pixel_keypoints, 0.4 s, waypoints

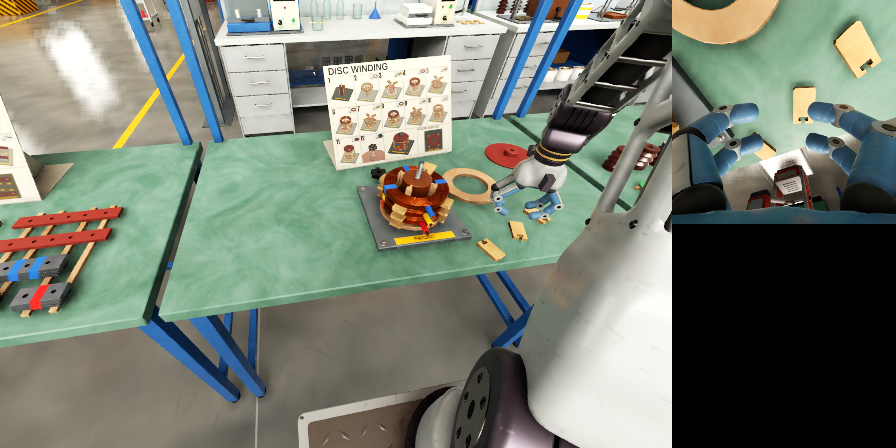R 438 -31 673, 0 69 72, 97 16 -15, 45, tips 19 -31 131, 18 31 131, -18 31 131, -18 -31 131. Base. Camera 1374, 0 -69 -72

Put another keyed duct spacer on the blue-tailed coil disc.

R710445525668499521699504523t500500501i500500500m500500500r500500500 B500500500
